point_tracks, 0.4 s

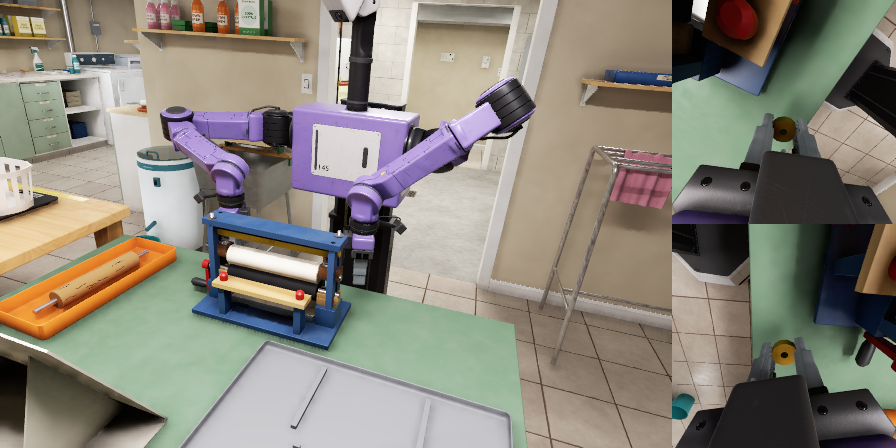R -276 62 1104, -6 92 40, -5 39 -92, 27. L 57 127 1009, -6 91 40, 3 -40 92, 27. Base. Camera 586, 6 -91 -40
0: (230.3, 204.5, 1.056)
1: (234.6, 242.4, 1.125)
2: (229.6, 250.2, 1.082)
10: (362.4, 230.5, 0.962)
11: (357.9, 270.0, 1.031)
12: (358.2, 279.8, 0.988)
base: (0.000, 0.000, 0.000)

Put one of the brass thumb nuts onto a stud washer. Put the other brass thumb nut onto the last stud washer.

0: (226.8, 167.9, 1.000)
1: (224.9, 211.1, 1.060)
2: (233.0, 215.8, 1.036)
10: (364.1, 193.2, 0.914)
11: (353.0, 238.8, 0.973)
12: (365.6, 244.4, 0.951)
